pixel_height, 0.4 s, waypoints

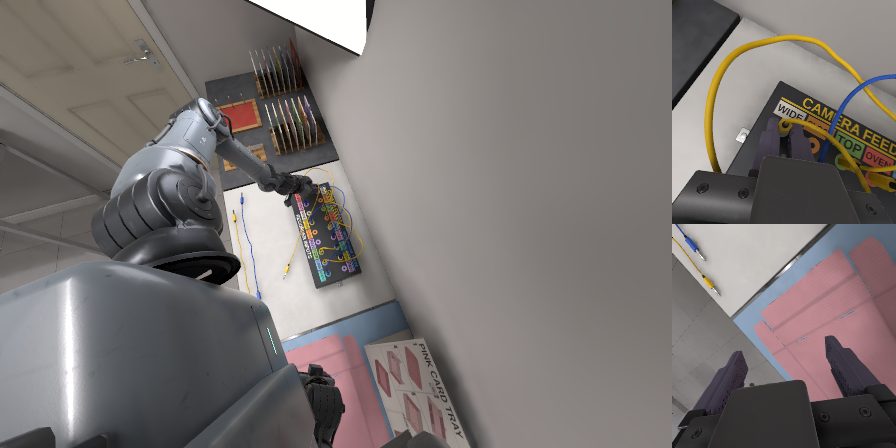R -85 765 -159, -27 96 5, 95 28 -17, 94. L -96 902 540, 49 79 38, 61 1 -79, 15. Head 64 68. Camera 993, 0 93 37, 100 0 0

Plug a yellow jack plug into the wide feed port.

R305374227500501500500 L314190071499500501486 E498500
